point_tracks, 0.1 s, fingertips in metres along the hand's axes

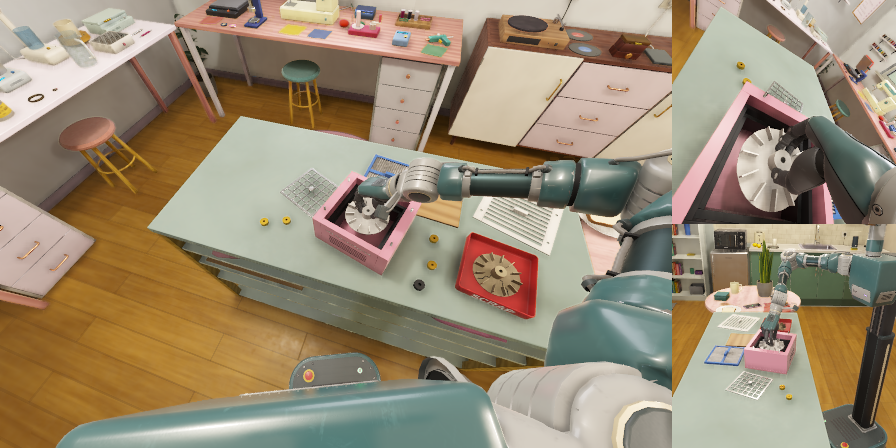R 90 -37 681, 0 52 85, -71 -60 37, 23, tips 15 27 125, 24 64 126, 6 67 125, -10 43 55, -22 41 51. Base. Head -5 58. Camera 669, 0 -53 -85
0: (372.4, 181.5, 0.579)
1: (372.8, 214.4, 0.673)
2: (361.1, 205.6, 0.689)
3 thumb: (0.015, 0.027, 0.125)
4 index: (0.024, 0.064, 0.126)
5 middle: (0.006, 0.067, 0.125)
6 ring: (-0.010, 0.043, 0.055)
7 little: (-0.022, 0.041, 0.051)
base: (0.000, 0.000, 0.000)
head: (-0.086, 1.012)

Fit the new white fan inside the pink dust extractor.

0: (371.7, 185.7, 0.591)
1: (370.1, 216.0, 0.688)
2: (362.6, 210.2, 0.698)
3 thumb: (0.016, 0.038, 0.121)
4 index: (0.023, 0.060, 0.124)
5 middle: (0.006, 0.062, 0.123)
6 ring: (-0.010, 0.044, 0.055)
head: (-0.084, 1.009)
